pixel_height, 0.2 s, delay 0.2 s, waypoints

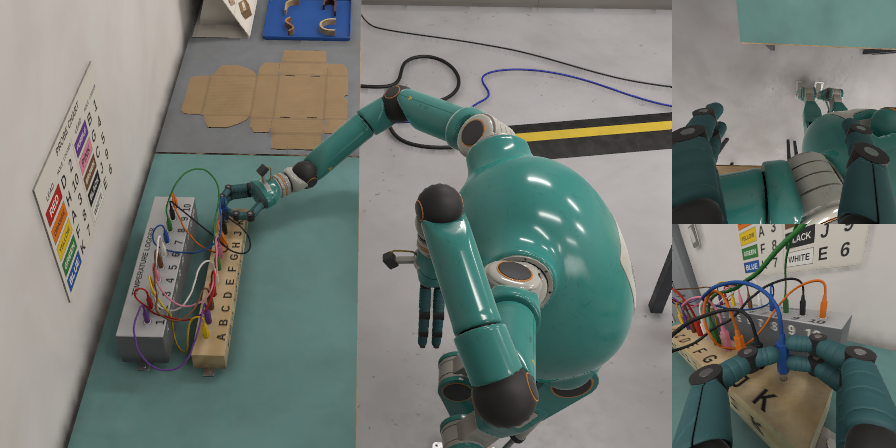R -268 1366 1496, -82 1 -57, -57 -1 82, 5, tips 0 -13 130, 12 10 131, -12 10 131. L 163 1099 958, 0 100 0, 4 -1 100, 126, tips 0 75 145, 12 -74 147, -12 -74 147. Base. Camera 1449, 0 69 73, 100 0 0

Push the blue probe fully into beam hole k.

R224215065500500499495t500520485i500483488m500483489 L427305350500500500500 B500500500
